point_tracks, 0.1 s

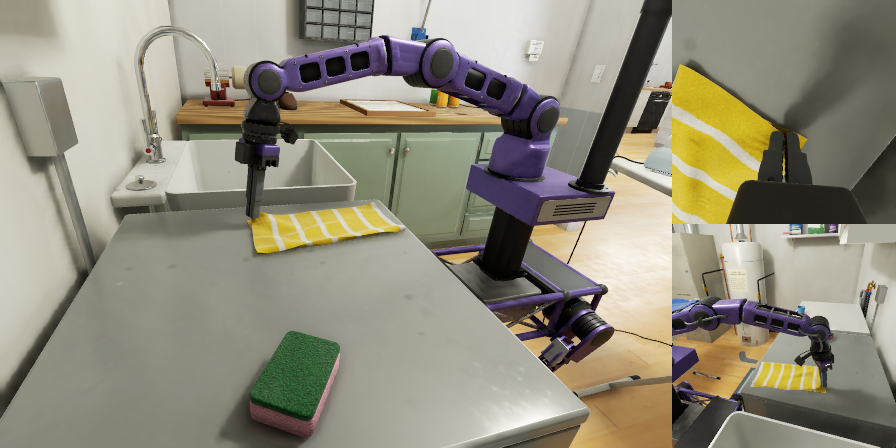R -167 -26 692, -17 94 31, -73 -33 60, 2. Camera 319, 5 -90 -44
0: (257.4, 150.1, 0.654)
1: (255.0, 211.7, 0.685)
2: (248.5, 208.3, 0.698)

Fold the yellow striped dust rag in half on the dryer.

0: (255.3, 154.5, 0.662)
1: (253.0, 215.4, 0.693)
2: (246.4, 211.7, 0.707)
